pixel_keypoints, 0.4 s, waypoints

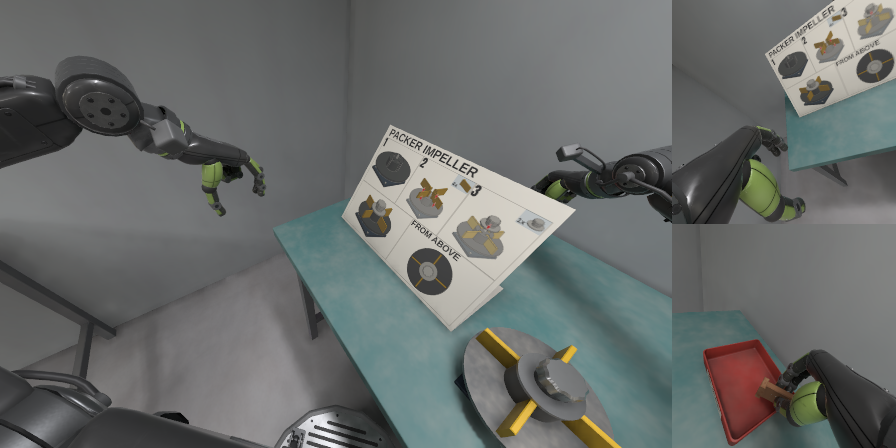R 491 -46 567, -18 59 79, 44 -67 60, 3, tips 14 38 124, 23 56 125, 5 56 125, -10 43 56, -22 42 51. L -187 -50 439, 0 73 68, -63 53 -57, 69, tips 16 -5 124, 24 -88 125, 6 -88 125, -10 -40 66, -21 -39 59. Base. Head 12 43. Camera 482, 0 -73 -68

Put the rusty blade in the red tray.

R743417497693475502692470494t502519492i498489496m500491496r500499500l500500500 L383370495385477500422447493t500500500i500499500m500500500r500500500l500500500 B500500499
